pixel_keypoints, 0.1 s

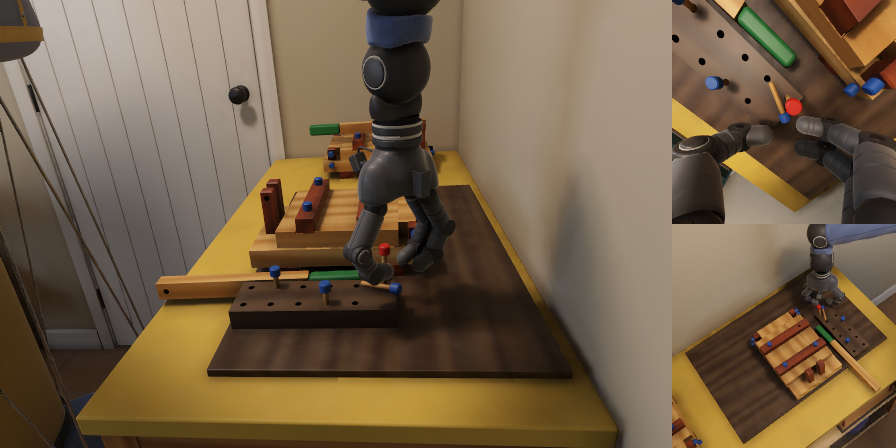R 86 65 614, 7 91 40, 82 -28 50, 26, tips 0 -25 159, 15 23 160, -15 24 160. Base. Camera 394, -8 -91 -40

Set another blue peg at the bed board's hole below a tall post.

R560457506551587508573571504t500500500i500500500m500500500 B500500500
